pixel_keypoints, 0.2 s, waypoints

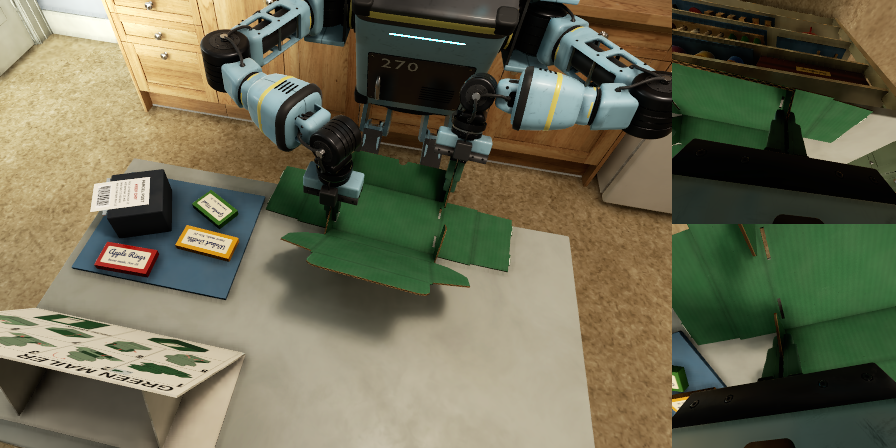R -8 -23 968, -4 60 80, 96 24 -14, 2. L 255 -86 1012, -15 85 50, 96 25 -13, 2. Base. Camera 1714, 3 -59 -81

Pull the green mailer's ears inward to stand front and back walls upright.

R502416515494480504501483505 L628374484616447499609444498
